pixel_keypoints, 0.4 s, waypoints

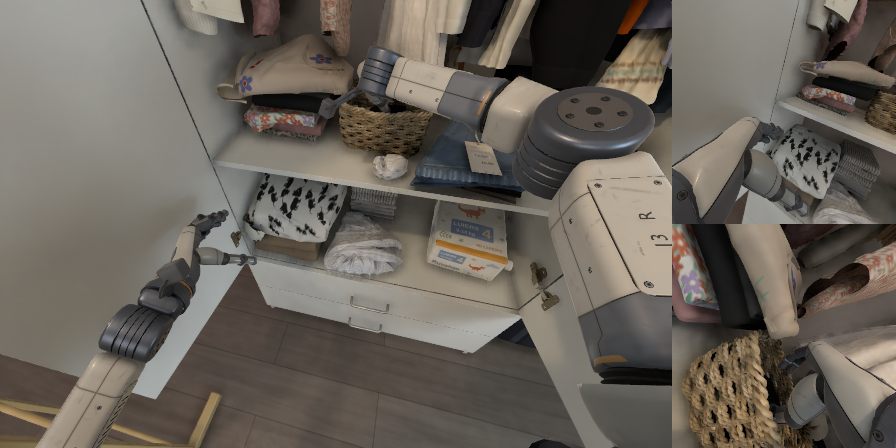R 102 -287 605, 41 14 90, -30 -91 28, 55, tips 15 12 124, 24 81 125, 7 82 126, -10 41 65, -22 39 59. L -198 27 522, 57 -13 81, 60 75 -29, 96, tips 15 12 123, 21 -106 124, 4 -106 125, -13 -107 122, -28 -104 102. Camera 1231, 0 -65 -76

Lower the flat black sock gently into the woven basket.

R526227403550312418539276421t500500500i500500500m500500500r500500500l500500500 L335538500
